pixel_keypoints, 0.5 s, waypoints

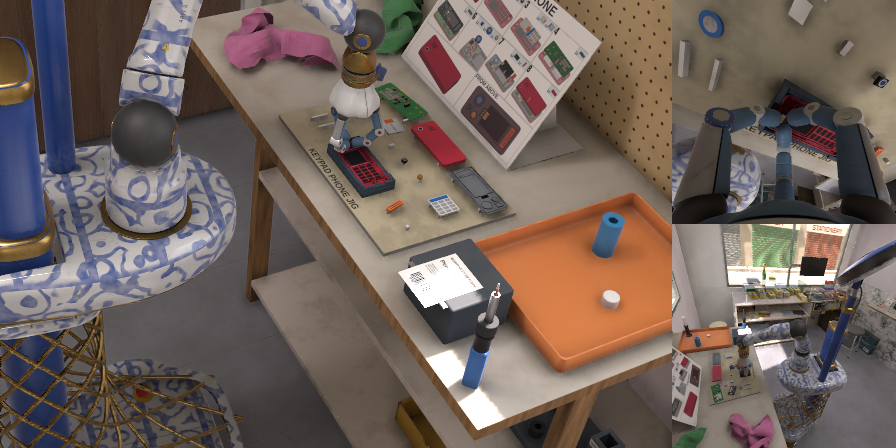R 23 -149 2104, -10 73 67, 48 63 -61, 9, tips 0 -12 133, 11 6 134, -10 6 134. Base. Camera 1351, 10 -73 -68

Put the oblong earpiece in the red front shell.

R519306502509379501514388503t500503498i495497497m504498497 B500500500
